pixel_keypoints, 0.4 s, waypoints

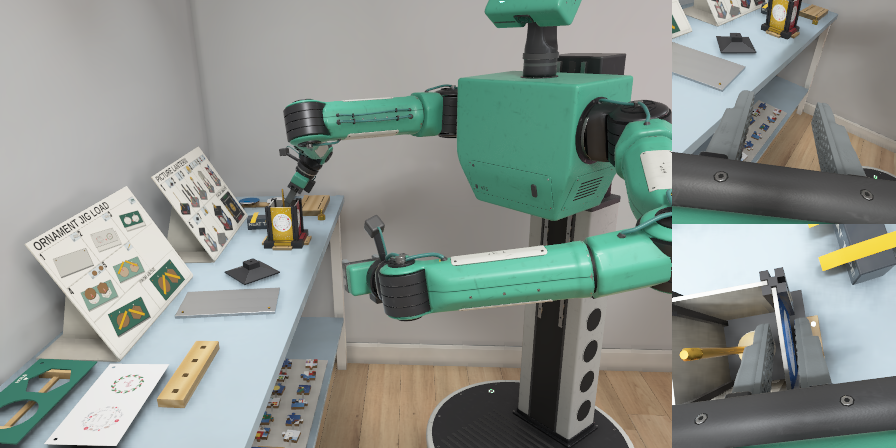R -159 -61 1792, -50 79 35, 12 -33 93, 18. L 46 71 1018, -26 -11 96, 96 -14 25, 47. Base. Camera 637, -5 -94 -33

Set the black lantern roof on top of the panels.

R465402490446452490449446490 L547577500 B500500500
